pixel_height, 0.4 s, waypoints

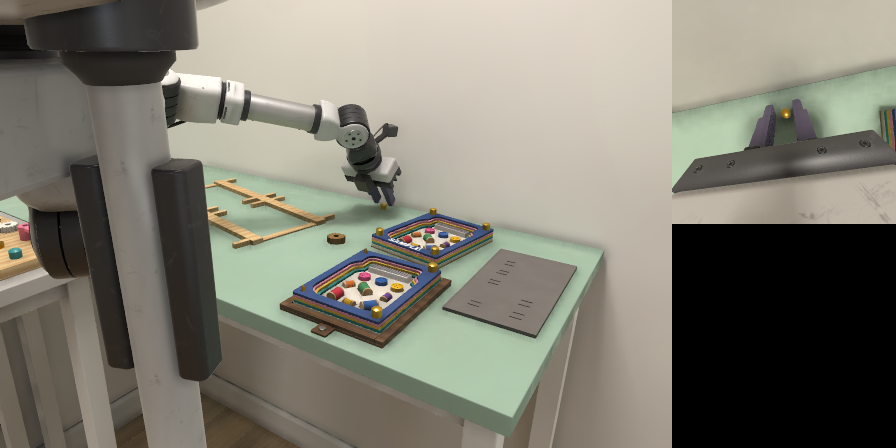R 109 345 1103, 35 79 50, 82 -1 -57, 25. Base. Camera 371, 0 35 94, 100 -1 0

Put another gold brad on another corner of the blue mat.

R382201016500501500500 B500500500
